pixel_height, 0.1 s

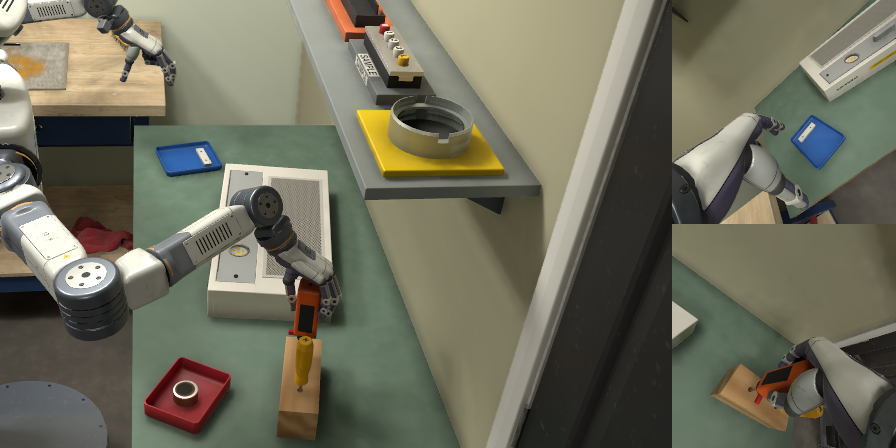R 52 991 1151, 1 98 -18, 100 -1 -1, 36, tips 19 22 125, 21 73 126, 4 72 126, -12 70 121, -28 68 109. L -383 951 1932, 1 100 0, -100 1 -9, 96, tips 15 13 123, 24 -106 124, 6 -106 126, -10 -40 66, -21 -39 60. Base. Camera 1179, 6 57 82, 99 -10 0

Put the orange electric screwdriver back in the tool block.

R307311174500500500485t497533488i499483495m500490497r501493498l500500500 L146078227t500499501i500499500m500500500r500500499l500500500
